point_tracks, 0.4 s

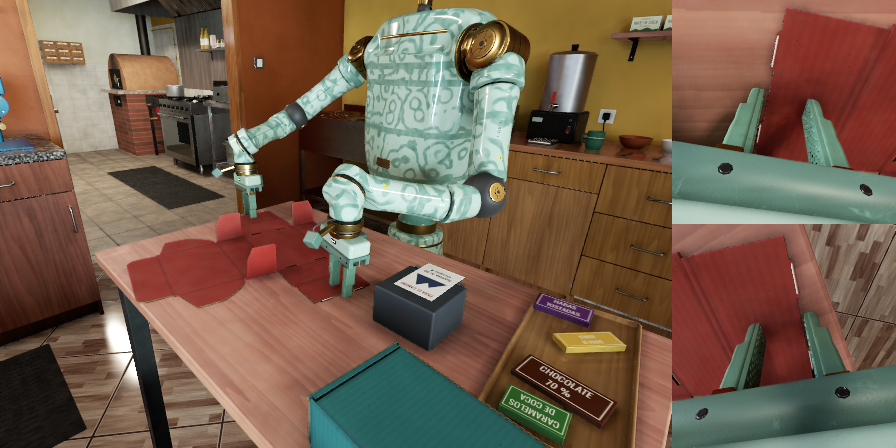R -265 -36 1165, 3 95 30, -54 -24 81, 36. L 10 125 773, -6 91 42, -53 -38 75, 36. Base. Camera 414, 2 -93 -37
0: (245.6, 172.9, 1.129)
1: (252.6, 213.4, 1.142)
2: (246.2, 209.5, 1.188)
10: (343.5, 231.5, 0.723)
11: (332.5, 277.2, 0.795)
12: (347.4, 291.0, 0.752)
base: (0.000, 0.000, 0.000)

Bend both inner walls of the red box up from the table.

0: (245.1, 166.9, 1.121)
1: (253.1, 207.6, 1.127)
2: (246.8, 205.1, 1.173)
10: (342.8, 222.4, 0.719)
11: (329.9, 266.3, 0.796)
12: (344.1, 280.8, 0.756)
